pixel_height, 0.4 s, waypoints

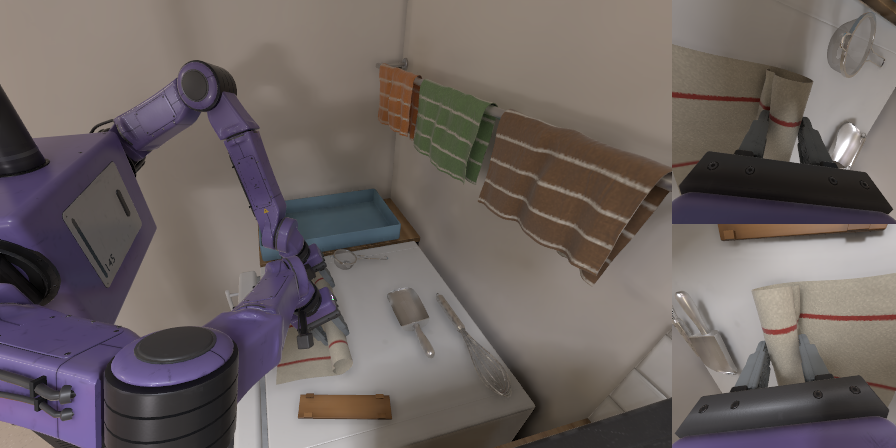R -18 602 439, 41 91 9, -89 42 -20, 41. L -51 601 586, 41 91 10, 89 -42 20, 41. Base. Camera 644, -1 57 82, 100 2 0

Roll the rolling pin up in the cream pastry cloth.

R331332043504500482490 L319284043504500482490 B500500500
